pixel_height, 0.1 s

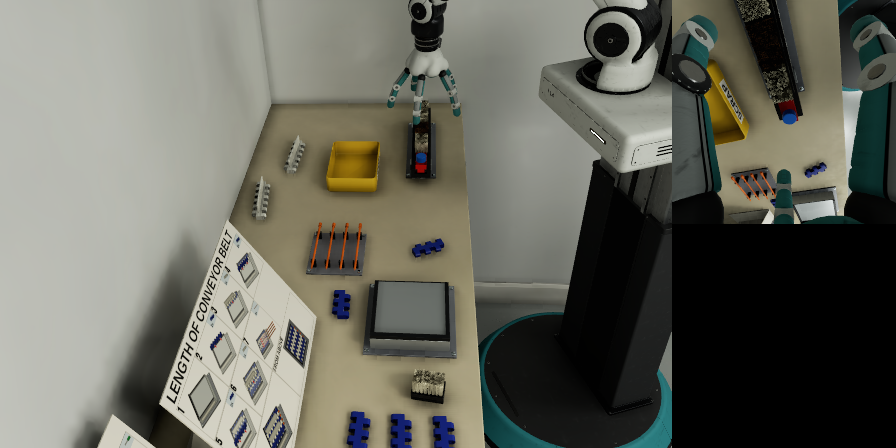R 175 866 1563, 0 100 0, 25 0 -97, 158, tips 0 -90 147, 85 -28 147, 53 73 147, -53 73 147, -85 -28 147. Base. Camera 1056, -4 62 78, 100 6 0

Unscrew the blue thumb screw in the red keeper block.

R425101191500500500500 B513494527
